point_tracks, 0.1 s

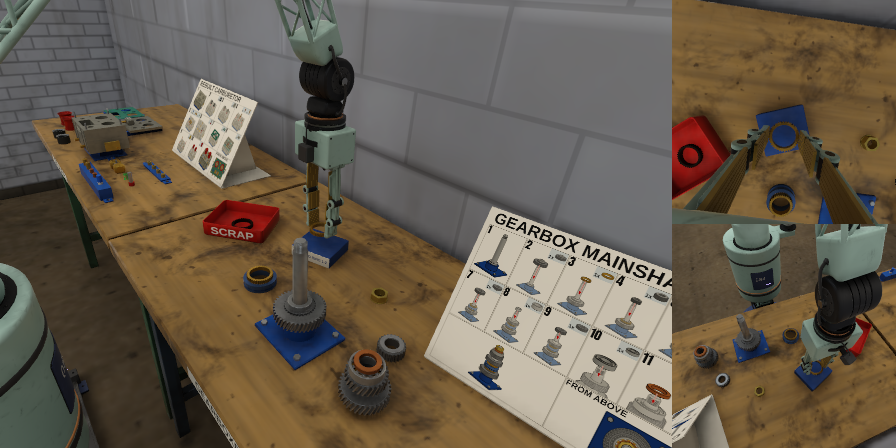R -35 -6 989, -5 87 50, 64 41 -65, 58. Camera 578, 5 -87 -50
0: (322.3, 175.3, 0.929)
1: (311.2, 214.3, 1.014)
2: (330.7, 227.1, 0.964)

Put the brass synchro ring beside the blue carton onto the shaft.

0: (323.5, 153.1, 0.902)
1: (312.9, 195.8, 0.983)
2: (330.6, 206.5, 0.939)
